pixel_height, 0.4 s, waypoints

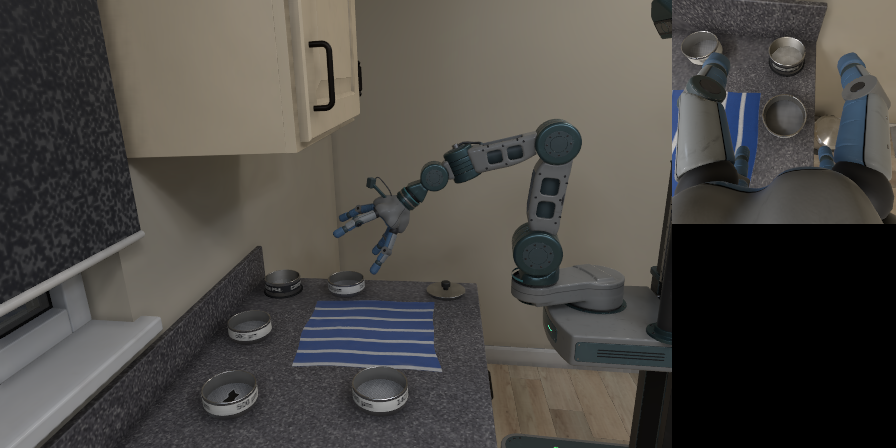R 34 429 1223, -75 65 9, 54 53 65, 160, tips 0 -93 158, 93 0 158, 0 93 158, -93 0 158. Base. Camera 572, -2 29 96, 100 6 0

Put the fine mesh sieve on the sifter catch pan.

R356243138499499500500t500500500i500500500m500500500r500500500 B500500500
